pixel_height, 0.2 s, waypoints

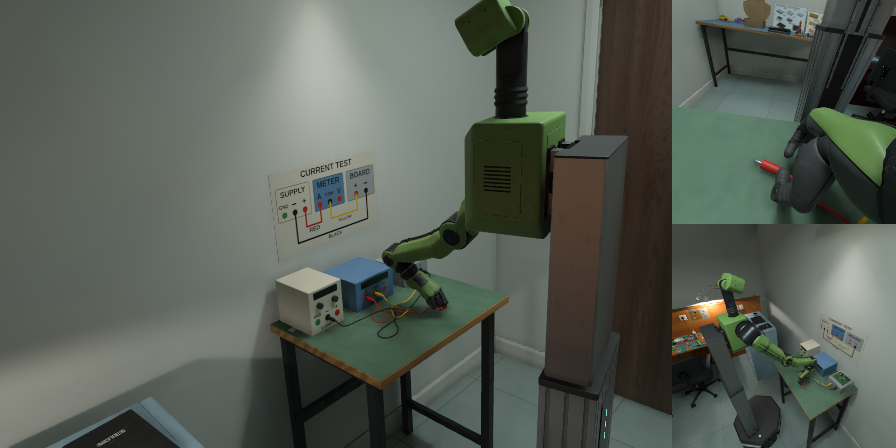R 279 780 1538, 36 91 22, 49 1 -87, 8, tips 17 31 106, 18 63 108, 6 44 74, -10 40 66. Base. Camera 801, -2 29 96, 100 8 0

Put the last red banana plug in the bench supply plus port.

R440308004502498503501t500500500i500501500m500500500r500500500 B500500500
